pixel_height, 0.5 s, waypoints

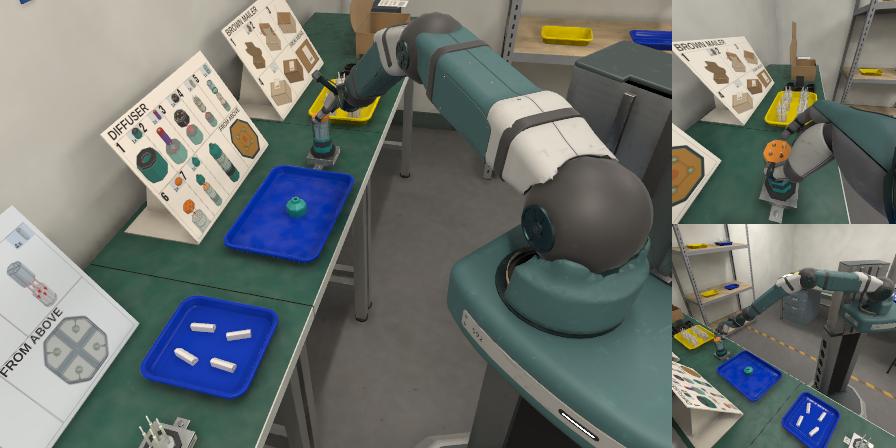R -66 624 1162, -62 73 27, 40 0 92, 30, tips 15 16 125, 15 78 125, 6 44 74. Base. Camera 758, -3 65 76, 100 5 0

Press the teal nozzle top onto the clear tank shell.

R324119157503502507506t500496500i500504501m500500500 B500500500
